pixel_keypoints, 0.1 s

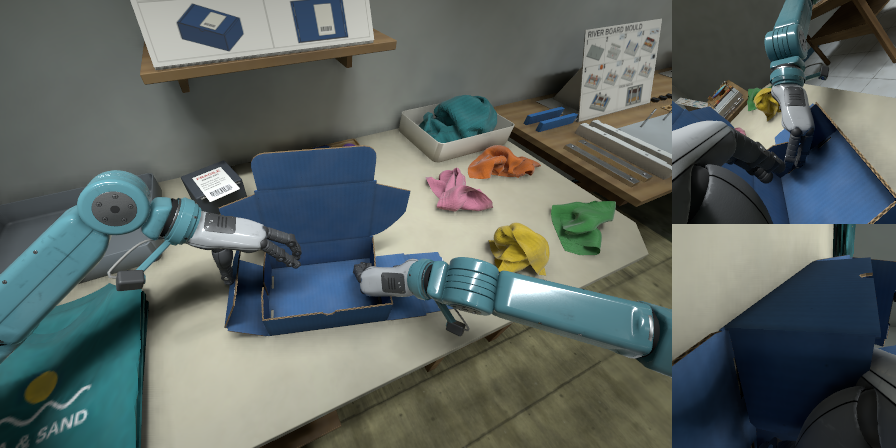R 74 102 598, -9 -6 99, -99 9 -8, 0, tips 16 38 124, 22 50 125, 2 49 124. L -124 77 483, 19 63 75, -96 29 0, 96, tips 15 13 123, 21 -103 125, 4 -105 125. Base. Head 0 47. Camera 1328, 0 -68 -73

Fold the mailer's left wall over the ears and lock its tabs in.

R549601514539574511529576511t504529486i497480489m502492495 L393500503t500502499i500498500m500498500 B500500500
